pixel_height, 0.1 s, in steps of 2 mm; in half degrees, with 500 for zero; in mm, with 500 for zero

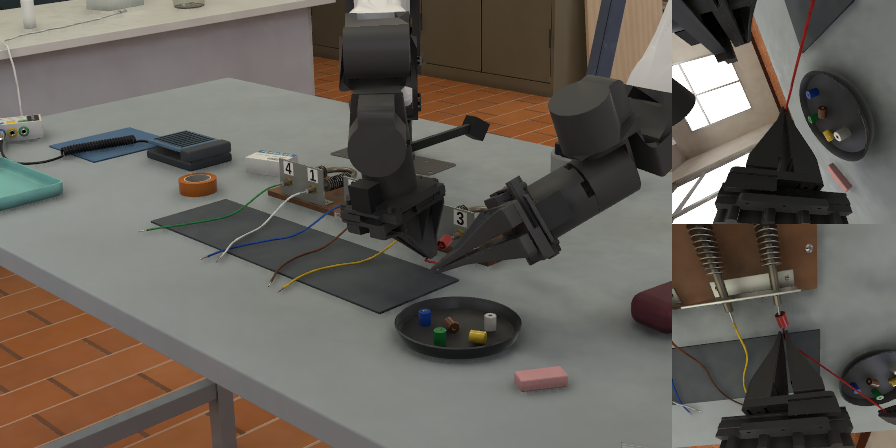R 86 447 1180, 13 99 8, 71 -4 -70, 5. L 89 408 1026, -88 40 -26, 46 84 -29, 1. Camera 1293, -1 33 94, 100 4 0

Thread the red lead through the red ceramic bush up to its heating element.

R428246423500500500500 L442264443500500500499
